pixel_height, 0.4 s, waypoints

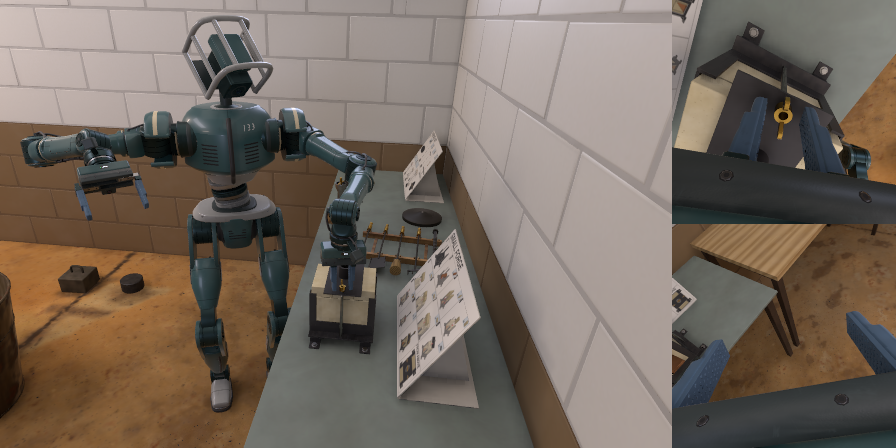R -496 412 901, 50 54 -68, -81 0 -59, 110. L 32 632 930, 1 100 -1, -99 1 -13, 32. Base. Camera 826, 1 44 90, 100 -2 0

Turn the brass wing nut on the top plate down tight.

R117207415 L339284203 B500500500
